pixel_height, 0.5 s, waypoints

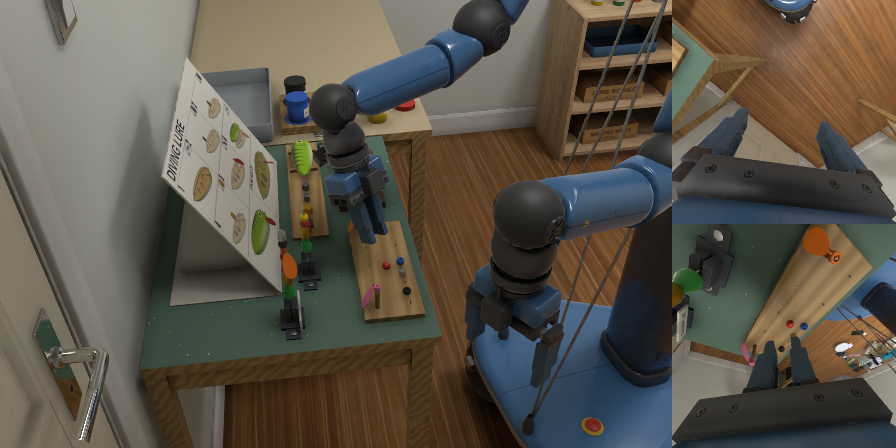R 26 720 894, 25 94 -23, 66 1 75, 21. L 187 682 590, 0 100 0, 65 0 -76, 94. Camera 814, -3 62 79, 100 5 0

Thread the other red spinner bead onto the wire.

R386249059485544488497 L506350132
